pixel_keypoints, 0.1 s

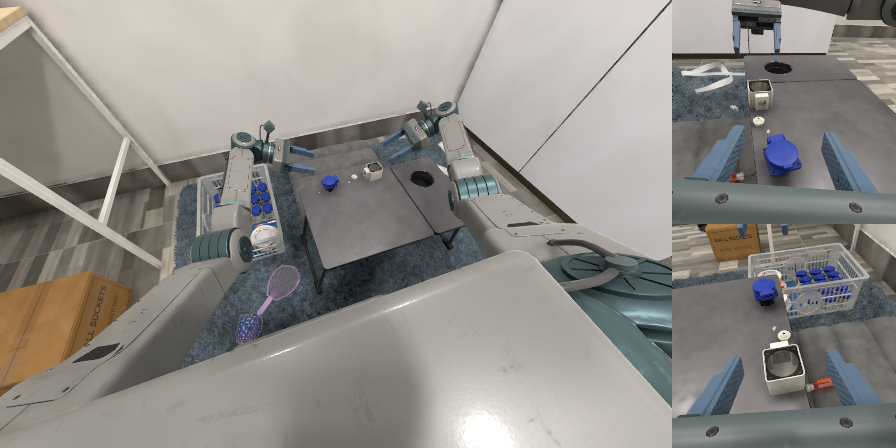R 195 -268 812, -84 44 31, -22 -81 55, 76. L -84 -206 746, 94 13 32, 8 83 -56, 71. Camera 923, -1 -56 -83

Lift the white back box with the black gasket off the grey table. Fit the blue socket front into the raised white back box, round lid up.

R582369524 L439403526
